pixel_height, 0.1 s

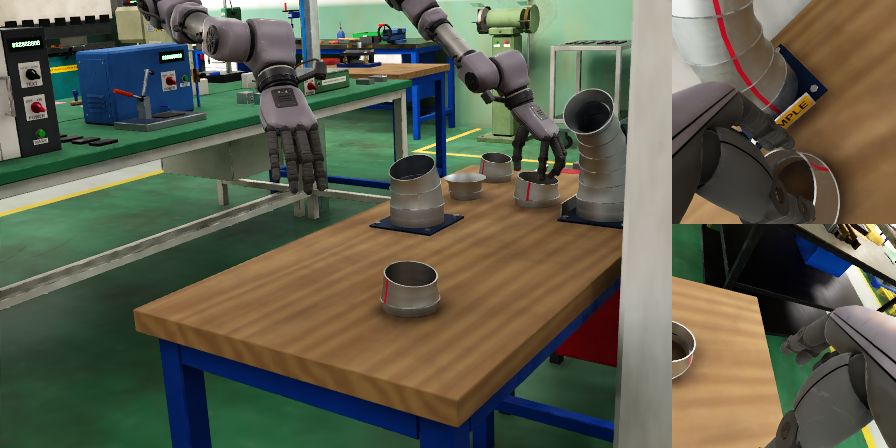R -64 270 1212, 0 100 0, 30 0 -95, 96, tips 15 -12 123, 26 105 124, 5 106 125, -16 106 122, -40 102 103. L 404 396 1745, -12 98 14, -74 -18 65, 55, tips 16 -19 127, 24 -83 129, 5 -94 126, -15 -98 122, -38 -95 106. Base. Camera 485, -1 28 96, 100 5 0

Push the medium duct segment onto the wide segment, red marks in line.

R303175215500500500500 L518145142505527498478t500483496i500505499m500505500r500504500l501502501 B500500500
